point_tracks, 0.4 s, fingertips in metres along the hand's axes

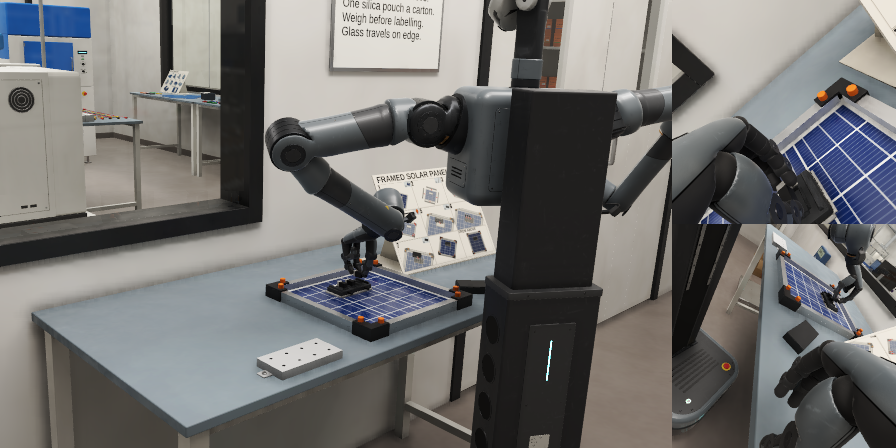R 620 100 1956, -4 97 24, -95 4 -32, 39, tips 17 19 124, 26 75 125, 6 74 125, -13 40 66. L 62 119 1850, -4 97 25, 66 22 -72, 17, tips 17 -29 123, 25 -59 124, 6 -65 124, -14 -42 56. Base. Camera 620, 4 -97 -24
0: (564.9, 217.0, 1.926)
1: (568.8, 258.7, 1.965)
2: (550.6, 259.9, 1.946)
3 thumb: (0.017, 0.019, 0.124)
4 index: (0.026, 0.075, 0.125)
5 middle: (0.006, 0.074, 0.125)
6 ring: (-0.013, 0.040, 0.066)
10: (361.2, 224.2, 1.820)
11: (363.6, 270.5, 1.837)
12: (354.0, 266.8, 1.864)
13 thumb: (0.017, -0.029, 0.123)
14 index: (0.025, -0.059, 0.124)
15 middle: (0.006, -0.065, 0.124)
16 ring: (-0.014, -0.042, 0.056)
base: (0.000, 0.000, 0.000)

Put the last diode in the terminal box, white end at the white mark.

0: (564.8, 217.0, 1.926)
1: (568.8, 258.7, 1.965)
2: (550.6, 259.9, 1.946)
6 ring: (-0.013, 0.040, 0.067)
10: (361.0, 225.0, 1.822)
11: (361.4, 270.5, 1.843)
12: (355.7, 268.3, 1.859)
13 thumb: (0.017, -0.036, 0.121)
14 index: (0.025, -0.057, 0.124)
15 middle: (0.006, -0.058, 0.122)
16 ring: (-0.013, -0.042, 0.057)
